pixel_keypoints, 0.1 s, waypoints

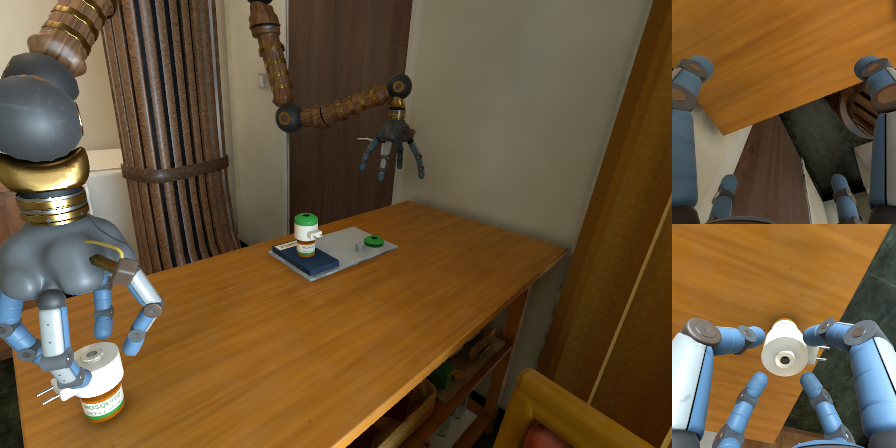R -312 160 453, -4 93 36, -96 7 -28, 66, tips 0 -43 179, 43 0 178, 0 43 178, -43 0 179. L 200 -196 1285, -4 93 36, -43 31 -85, 195, tips 0 110 179, 110 0 179, 0 -110 179, -110 0 179. Base. Camera 427, 4 -93 -36

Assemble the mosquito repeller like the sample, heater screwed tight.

R233555495294659531210705458t500500500i501500500m500501500r499500500 L557368500544427500562411500 B500500500
